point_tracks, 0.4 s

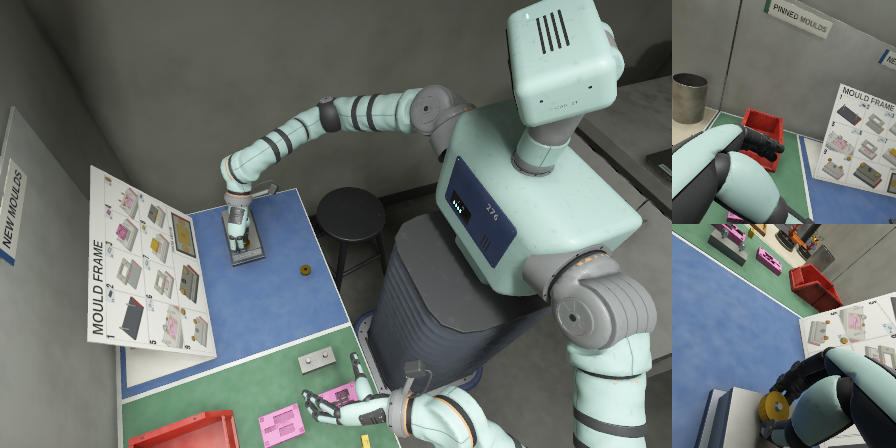R -240 49 965, -4 57 82, -20 80 -57, 20, tips 11 23 104, 20 56 106, 5 55 105. L -7 257 622, -51 -36 78, 79 -55 26, 81, tips 13 10 103, 18 -89 104, 3 -89 105. Base. Camera 1682, 4 -59 -81
0: (234.5, 214.7, 0.867)
1: (245.4, 235.7, 0.976)
2: (240.1, 248.5, 0.953)
3: (0.011, 0.023, 0.104)
4: (0.020, 0.056, 0.106)
5: (0.005, 0.055, 0.105)
10: (372.4, 433.4, 0.528)
11: (353.9, 356.5, 0.635)
12: (306.3, 396.1, 0.609)
13: (0.013, 0.010, 0.103)
14: (0.018, -0.089, 0.104)
15: (0.003, -0.089, 0.105)
base: (0.000, 0.000, 0.000)

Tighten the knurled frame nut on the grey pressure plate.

0: (235.2, 214.7, 0.868)
1: (248.0, 240.6, 0.969)
2: (238.6, 244.1, 0.962)
3: (0.015, 0.033, 0.102)
4: (0.019, 0.049, 0.104)
5: (0.005, 0.050, 0.104)
10: (372.5, 433.3, 0.528)
11: (353.9, 356.4, 0.635)
12: (306.3, 396.0, 0.609)
